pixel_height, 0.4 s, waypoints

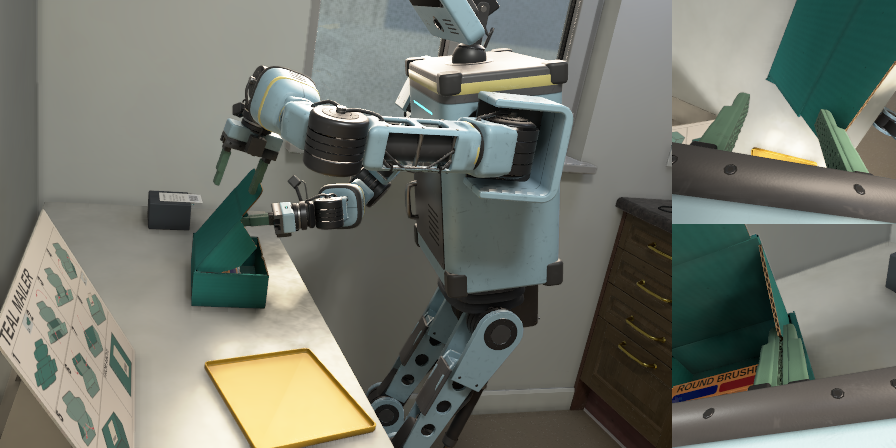R -154 515 1516, -97 19 -15, -14 5 99, 1. L -156 371 1325, -25 97 -1, 90 23 37, 66. Base. Camera 636, 4 31 95, 99 -13 0

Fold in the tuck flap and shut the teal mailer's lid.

R242221120499500500499 L235179260493521493500 B500500500
